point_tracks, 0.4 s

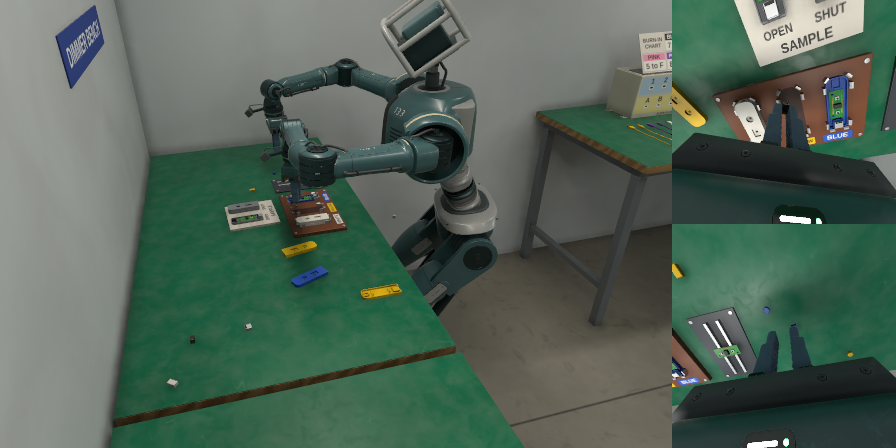R -213 -275 1820, 2 86 51, -25 -49 84, 17. L -119 -81 1522, 2 87 50, 23 -49 84, 8. Base. Camera 1560, -2 -86 -50
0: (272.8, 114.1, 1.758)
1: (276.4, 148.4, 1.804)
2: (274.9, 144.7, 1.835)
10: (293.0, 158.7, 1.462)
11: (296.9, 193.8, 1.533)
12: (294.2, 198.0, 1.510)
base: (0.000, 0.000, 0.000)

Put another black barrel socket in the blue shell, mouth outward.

0: (272.8, 114.2, 1.759)
1: (276.5, 148.5, 1.804)
2: (274.9, 144.7, 1.835)
10: (288.2, 153.5, 1.538)
11: (290.2, 187.7, 1.607)
12: (291.2, 190.4, 1.590)
